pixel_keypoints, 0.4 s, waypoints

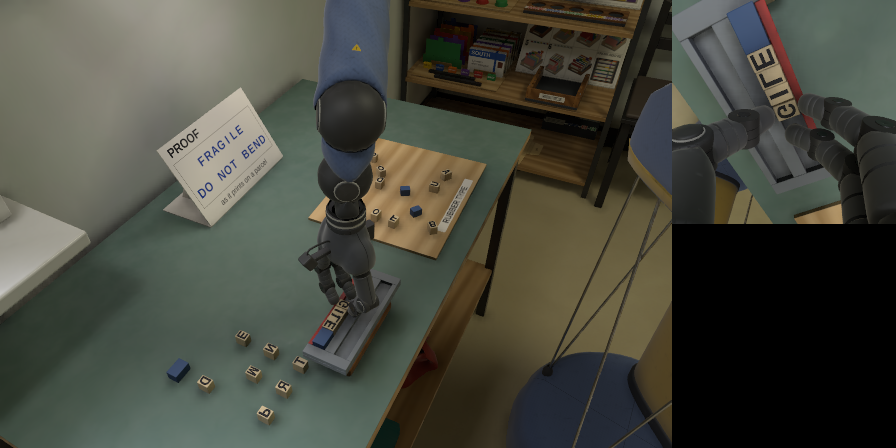R 20 129 932, 3 74 67, -56 -54 63, 14, tips 0 -20 176, 15 22 178, -15 12 175. Camera 797, -4 -75 -66

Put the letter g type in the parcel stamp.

R510533497518619495504597499t500498500i500501500m500502501
